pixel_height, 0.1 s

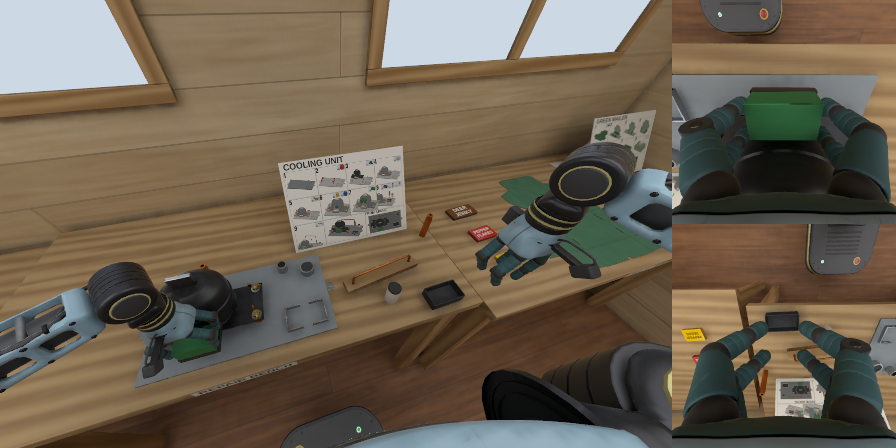R 325 382 246, -1 100 0, -96 -1 -28, 31, tips 18 -24 131, 19 23 131, -19 23 131, -19 -24 131. L -312 526 160, 0 100 0, -96 0 -27, 72, tips 18 43 130, 19 -45 131, -19 -45 131, -19 44 131. Base. Camera 626, 0 72 70, 100 0 0

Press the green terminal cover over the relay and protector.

R471270215500500500507t500497500i500504500m500504500r500496500 L192338101500500500502t500503500i500498500m500498500r500503500 B500500500
